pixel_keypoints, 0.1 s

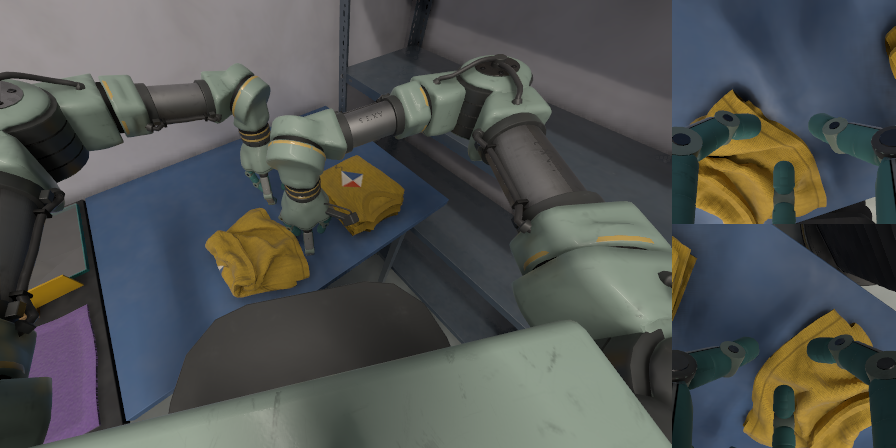R -59 26 541, -2 56 83, -80 49 -35, 42, tips 0 -30 146, 25 14 145, -25 14 145. L -158 -83 620, 2 61 80, 80 -48 35, 42, tips 0 30 145, 25 -14 145, -25 -14 145. Base. Head -12 54. Camera 550, 0 -58 -82

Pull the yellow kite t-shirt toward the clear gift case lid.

R465480499481519495460539500t500504500i495498499m505498499 L419397514441447511422461516t500497499i496502499m504502499 B500500500 E499500
